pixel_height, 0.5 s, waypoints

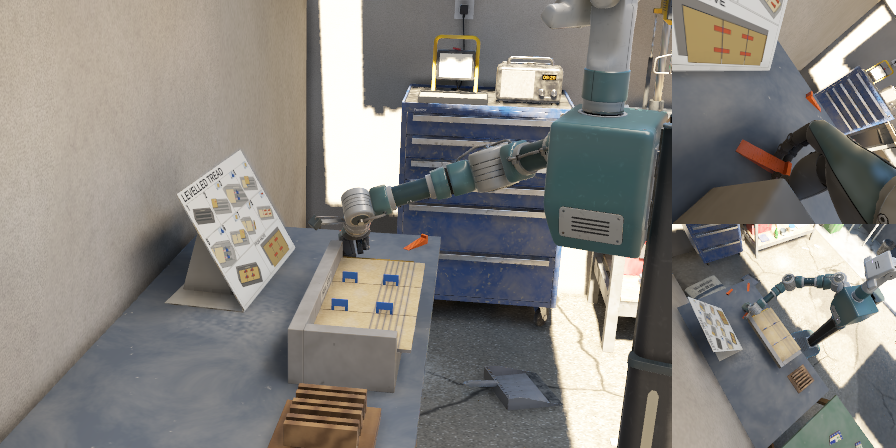R 50 792 1995, 13 99 4, -18 -2 98, 14, tips 15 31 124, 24 59 126, 7 61 125, -10 40 59, -21 40 54. Base. Camera 809, 0 32 95, 100 -1 0

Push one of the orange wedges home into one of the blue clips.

R351256046500500500486t503523492i497487495m499491496r500501498l500502498 B500500500
